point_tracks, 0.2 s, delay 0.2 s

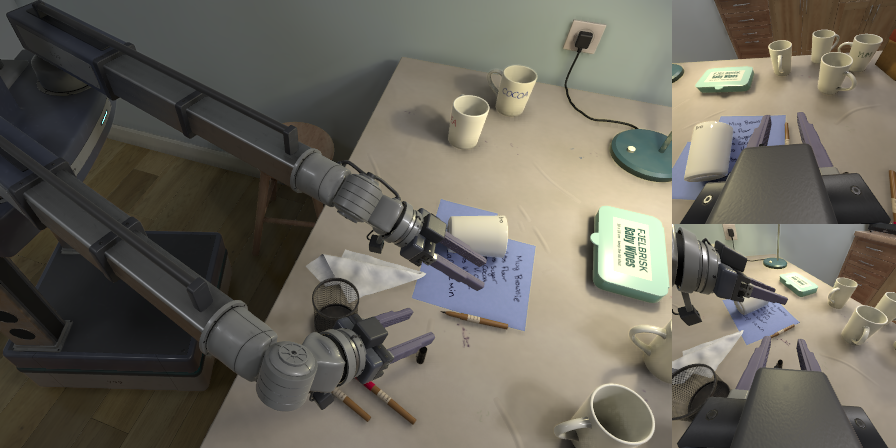R 118 153 719, 74 -9 67, 57 63 -54, 38. L 233 79 798, 84 50 24, -26 74 -62, 38. Camera 813, 0 -65 -76
0: (357.3, 347.4, 0.639)
1: (401.7, 311.9, 0.735)
2: (427.2, 340.8, 0.703)
10: (418.0, 234.9, 0.770)
11: (474.2, 284.9, 0.780)
12: (477.0, 256.8, 0.816)

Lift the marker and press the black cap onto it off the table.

0: (355.7, 362.7, 0.675)
1: (398.2, 326.9, 0.771)
2: (422.3, 355.1, 0.740)
10: (413.8, 252.8, 0.806)
11: (467.6, 300.3, 0.817)
12: (470.5, 272.8, 0.853)
